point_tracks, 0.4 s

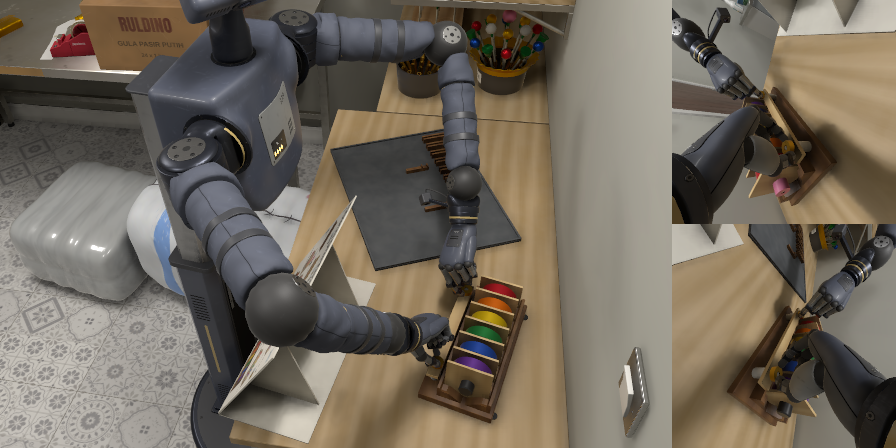R 195 259 1288, 47 73 50, 34 -67 66, 4, tips 12 33 122, 18 60 124, 6 43 64, -9 40 58, -22 41 52. L 277 133 1421, 40 81 43, 57 -59 57, 8, tips 16 -32 124, 15 -65 125, 7 -45 62, -10 -42 56, -22 -41 51. Base. Camera 1170, -4 -72 -69
0: (409.5, 315.0, 1.228)
1: (433.3, 360.4, 1.281)
2: (436.2, 350.7, 1.296)
3: (0.012, 0.033, 0.122)
4: (0.018, 0.060, 0.124)
5: (0.006, 0.043, 0.064)
6: (-0.009, 0.040, 0.058)
7: (-0.022, 0.041, 0.052)
10: (445.2, 240.4, 1.369)
11: (466.5, 280.7, 1.428)
12: (460.6, 288.9, 1.413)
13: (0.016, -0.032, 0.124)
14: (0.015, -0.065, 0.125)
15: (0.007, -0.045, 0.062)
16: (-0.010, -0.042, 0.056)
17: (-0.022, -0.041, 0.051)
base: (0.000, 0.000, 0.000)

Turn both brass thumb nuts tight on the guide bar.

0: (409.5, 316.3, 1.230)
1: (431.7, 366.3, 1.275)
2: (437.2, 347.5, 1.305)
3: (0.016, 0.017, 0.124)
4: (0.016, 0.072, 0.125)
5: (0.006, 0.043, 0.072)
6: (-0.010, 0.041, 0.063)
7: (-0.021, 0.040, 0.055)
10: (446.0, 240.3, 1.368)
11: (466.4, 281.7, 1.426)
12: (462.2, 287.6, 1.414)
13: (0.017, -0.052, 0.116)
14: (0.019, -0.043, 0.117)
17: (-0.021, -0.041, 0.052)
